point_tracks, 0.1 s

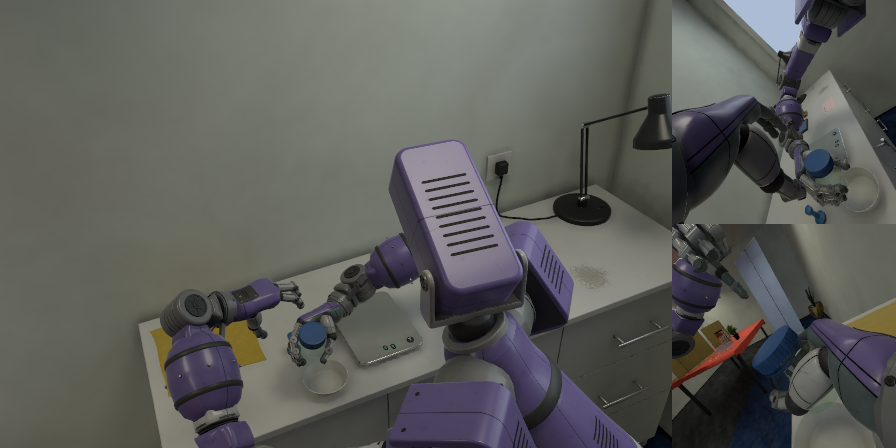R -51 287 1310, -1 83 -55, -100 -6 -8, 32, tips 15 23 122, 21 74 124, 4 66 125, -13 72 121. L -111 184 1202, 30 48 83, -73 67 -12, 76, tips 15 -2 125, 24 -92 126, 6 -92 125, -10 -40 66. Camera 1078, -7 -83 -56
0: (312.7, 306.1, 1.377)
1: (323.2, 357.4, 1.312)
2: (299.2, 356.4, 1.308)
3: (0.015, 0.023, 0.122)
4: (0.021, 0.074, 0.124)
5: (0.004, 0.066, 0.125)
6: (-0.013, 0.072, 0.121)
10: (253.7, 293.3, 1.103)
11: (260.7, 333.4, 1.196)
12: (296.6, 299.7, 1.208)
13: (0.015, -0.002, 0.125)
14: (0.024, -0.092, 0.126)
15: (0.006, -0.092, 0.125)
16: (-0.010, -0.040, 0.066)

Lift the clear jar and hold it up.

0: (291.6, 314.0, 1.356)
1: (305.5, 365.6, 1.298)
2: (288.2, 366.9, 1.290)
3: (0.016, 0.052, 0.114)
4: (0.021, 0.059, 0.122)
5: (0.005, 0.051, 0.119)
6: (-0.012, 0.065, 0.119)
10: (265.1, 292.9, 1.115)
11: (261.0, 332.7, 1.207)
12: (304.2, 309.8, 1.216)
14: (0.024, -0.093, 0.126)
15: (0.007, -0.093, 0.125)
16: (-0.010, -0.040, 0.067)
